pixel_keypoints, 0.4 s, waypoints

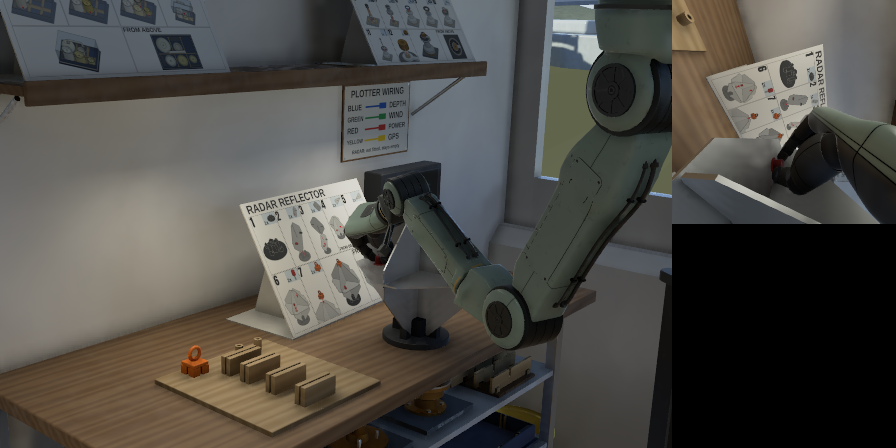R 88 66 1808, 30 60 74, -81 -25 53, 3, tips 19 41 148, 22 71 151, 8 54 76, -13 52 67. Base. Camera 651, 2 -97 -23

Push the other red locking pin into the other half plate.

R524488498545543497534538499t501495500i500504499m500500500r500500500 B500500500
